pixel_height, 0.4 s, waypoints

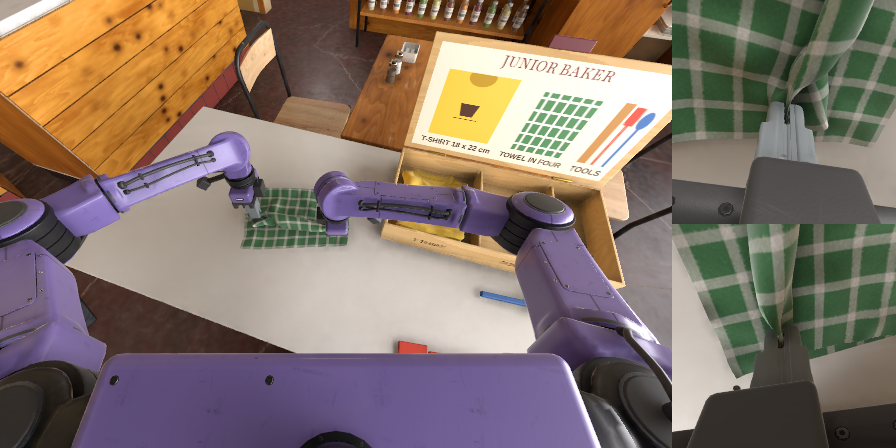R 2 613 340, 0 98 21, 0 -21 98, 2. L -225 614 388, 0 99 -12, 0 -12 -99, 3. Base. Head 0 60. Camera 639, 0 87 50, 100 0 0

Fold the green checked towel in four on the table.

R336231022499500500499 L253218021522500500502 B500500500 E500499
